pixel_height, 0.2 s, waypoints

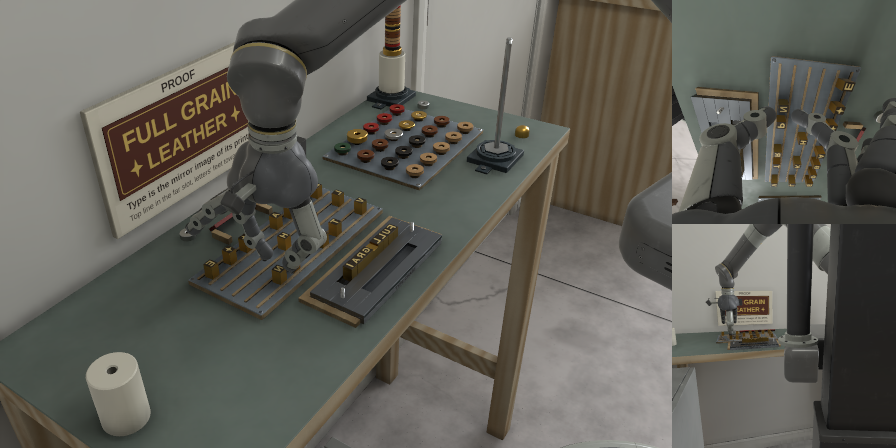R -98 568 755, -5 100 3, -85 -6 52, 20, tips 0 -23 176, 30 124 157, 0 21 177, -30 124 157. Base. Camera 631, -2 57 82, 100 3 0

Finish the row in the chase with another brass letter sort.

R278259048500500500501t500500500i500500500m500500500r500500500
